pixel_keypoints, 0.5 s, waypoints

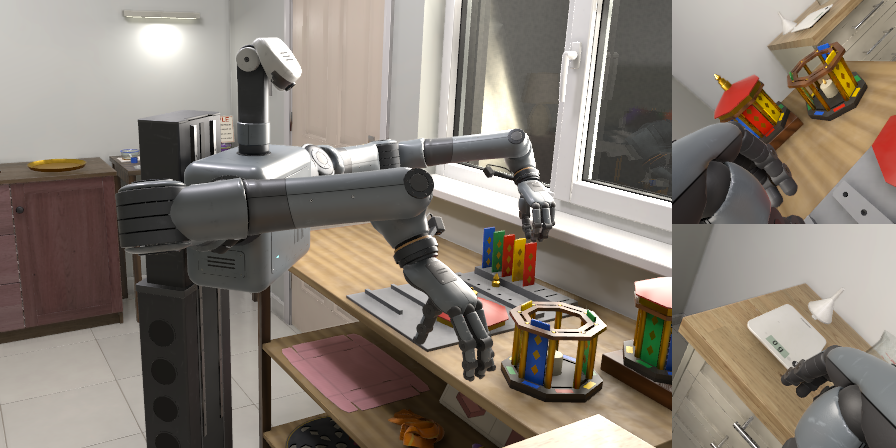R 166 182 995, -2 96 27, 66 21 -72, 96, tips 17 -13 122, 29 106 123, 6 107 125, -18 107 121. L 491 27 1718, 2 99 16, -28 -15 95, 18, tips 17 -29 123, 25 -64 124, 6 -64 125, -13 -41 66. Base. Camera 665, 2 -96 -27

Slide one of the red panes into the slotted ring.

R617570500 L694443543686510544700513543t500500500i500500500m500500500r500500500 B500500500
